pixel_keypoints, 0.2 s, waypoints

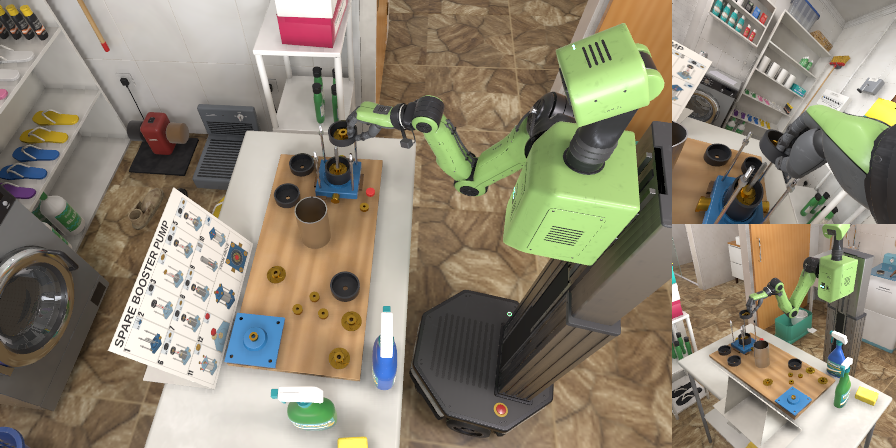R 53 -238 1235, -38 36 85, -81 -58 -11, 1, tips 15 39 123, 23 55 125, 7 55 125, -10 43 56. Base. Camera 1169, -7 -54 -84

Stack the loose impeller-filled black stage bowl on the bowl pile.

R532336524515376521511371522t500509497i499495498m499495498r500500500
